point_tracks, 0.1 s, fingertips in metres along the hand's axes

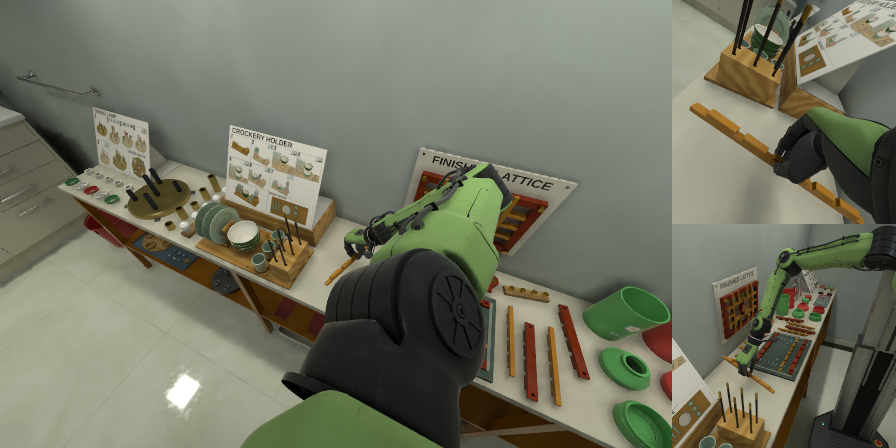R 68 110 893, 5 68 73, -74 -47 49, 7, tips 16 35 124, 23 57 125, 7 57 126, -10 37 63. Base. Head -65 48. Camera 823, 0 -67 -74
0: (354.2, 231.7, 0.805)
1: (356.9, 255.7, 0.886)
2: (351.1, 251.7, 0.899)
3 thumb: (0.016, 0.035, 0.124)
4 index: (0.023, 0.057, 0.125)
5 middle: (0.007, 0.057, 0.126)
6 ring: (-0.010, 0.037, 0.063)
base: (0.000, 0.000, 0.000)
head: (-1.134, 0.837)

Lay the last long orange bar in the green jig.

0: (358.3, 234.3, 0.810)
1: (359.5, 258.2, 0.890)
2: (356.2, 254.4, 0.902)
3 thumb: (0.017, 0.054, 0.117)
4 index: (0.022, 0.049, 0.122)
5 middle: (0.006, 0.047, 0.121)
head: (-1.131, 0.838)
